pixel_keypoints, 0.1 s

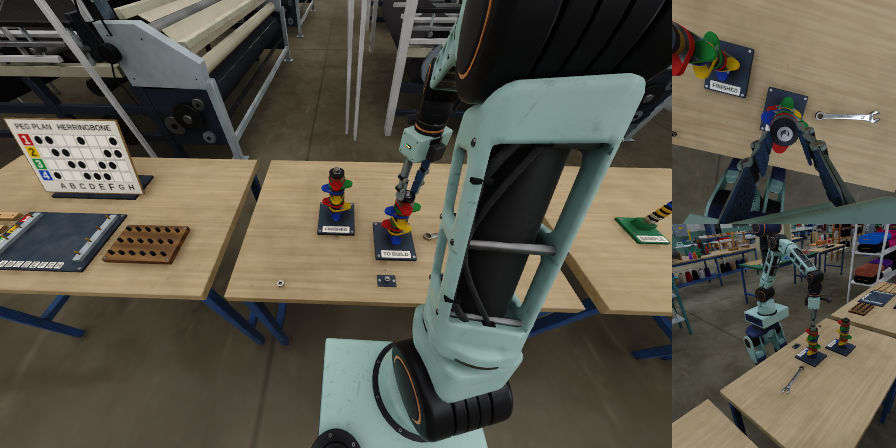R 208 -99 650, 0 63 78, 89 -36 29, 43. Base. Camera 1542, 0 -62 -78

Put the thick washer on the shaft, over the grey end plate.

R579388473559449476577439478 B500500500
